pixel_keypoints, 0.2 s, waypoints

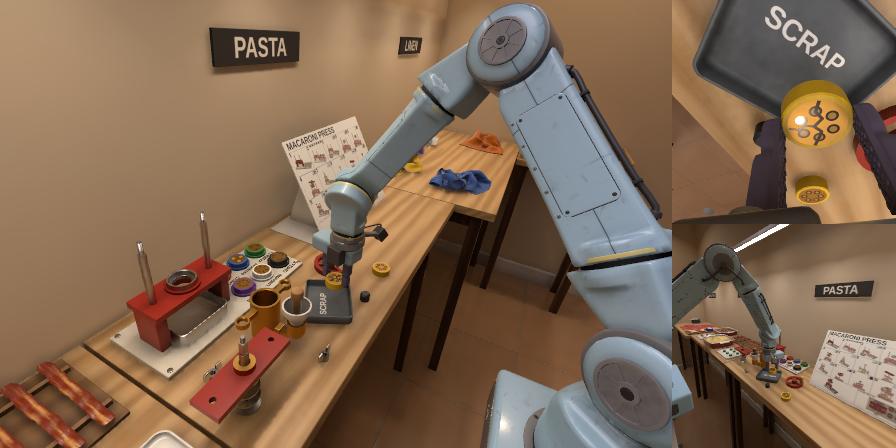R 16 116 751, -7 87 48, -76 -36 55, 41. Base. Camera 528, 7 -87 -48

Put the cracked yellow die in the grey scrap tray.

R505521491511602495492585488 B500500500
